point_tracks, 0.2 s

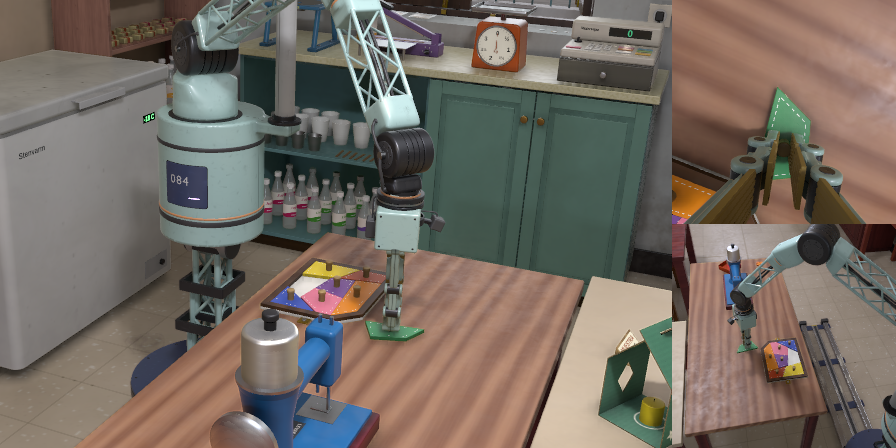R 110 183 1796, -4 93 36, -12 35 -93, 13. Camera 851, 4 -93 -36
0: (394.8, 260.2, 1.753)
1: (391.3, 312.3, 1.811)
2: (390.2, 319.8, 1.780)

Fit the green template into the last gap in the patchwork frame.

0: (392.3, 248.5, 1.750)
1: (389.0, 302.4, 1.803)
2: (387.7, 306.9, 1.784)
